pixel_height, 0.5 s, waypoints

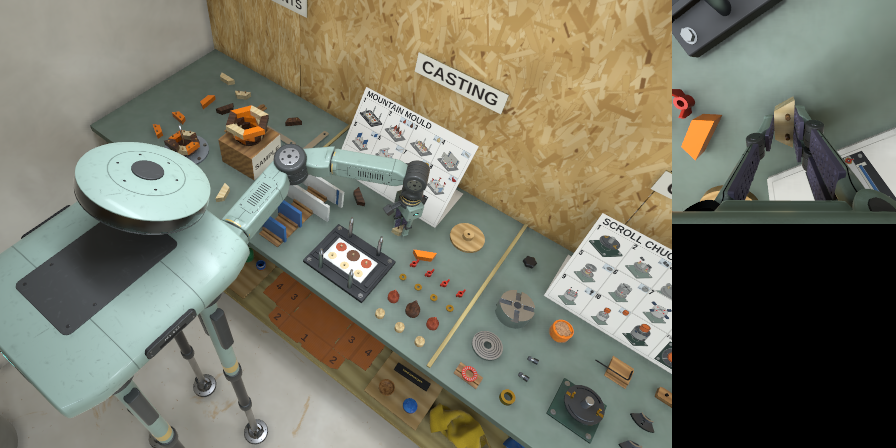R 279 1290 940, 0 100 0, -41 0 91, 23. Base. Camera 1318, 4 81 59, 100 -5 0

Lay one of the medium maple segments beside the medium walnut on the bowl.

R396207119500504500491
